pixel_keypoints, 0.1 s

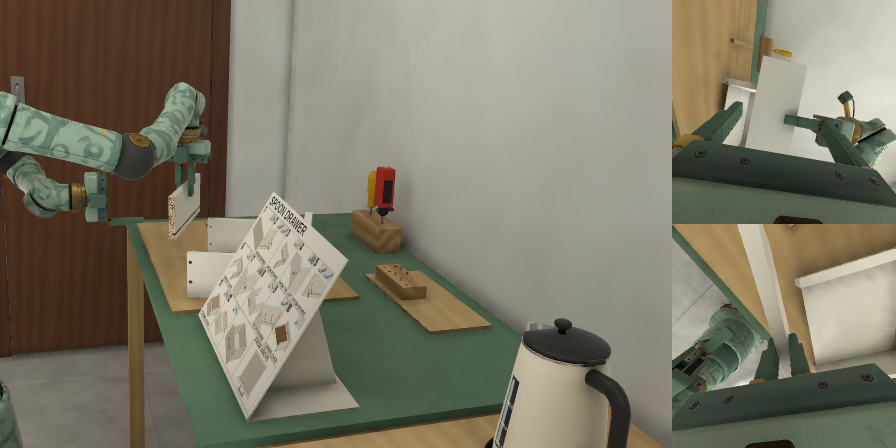R -358 -79 1786, -5 96 28, 100 6 -3, 15. L -474 -67 1802, 93 -4 36, 7 -96 -28, 110. Base. Camera 644, 7 -96 -28

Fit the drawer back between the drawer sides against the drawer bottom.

R349377499345451498354452499 L251458500 B500500500
